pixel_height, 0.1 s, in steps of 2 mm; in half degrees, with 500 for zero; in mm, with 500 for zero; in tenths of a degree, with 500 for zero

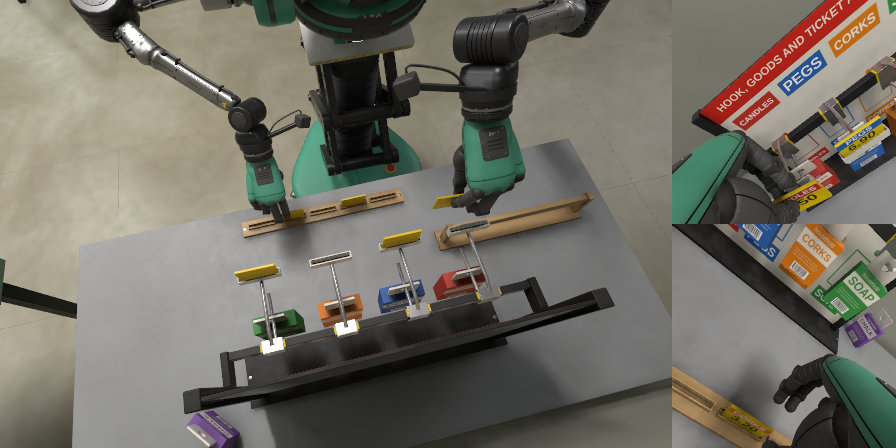R -149 774 374, 0 100 1, 21 1 -98, 36, tips 15 21 124, 23 72 126, 6 72 126, -10 40 66, -21 39 60. L 175 517 258, 0 100 1, -22 -1 97, 0, tips 15 -38 124, 24 -51 126, 6 -53 124, -10 -42 56, -22 -42 51. Base. Camera 1605, -3 92 39, 100 3 0

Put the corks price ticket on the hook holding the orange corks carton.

R280204415500500500499t500500500i500500500m500500500l500499500 L484210548499500500500t502484494i497510496m500506497r500500501l501500501 B500500500
